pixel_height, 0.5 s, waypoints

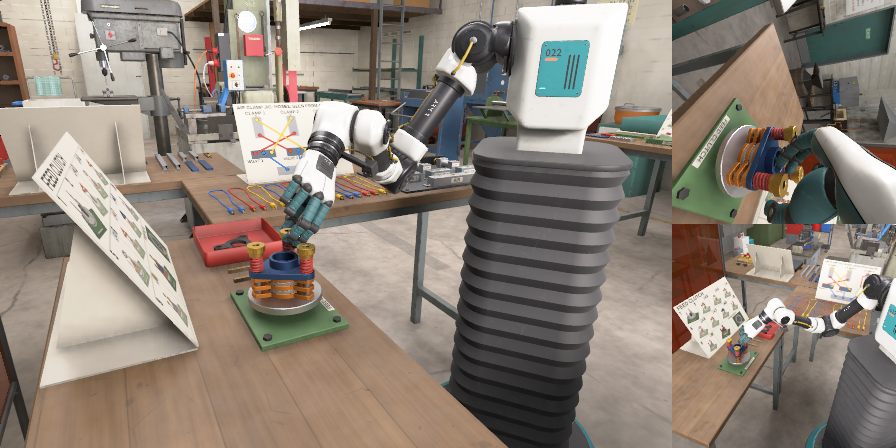R -74 249 683, -59 79 -18, 28 0 -96, 39, tips 15 20 125, 23 74 125, 6 74 125, -10 40 66, -22 39 60. Base. Camera 373, 0 33 95, 100 -1 0

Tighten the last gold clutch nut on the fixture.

R289230125500500500470t500510500i500490500m500490500r500500500l500500500
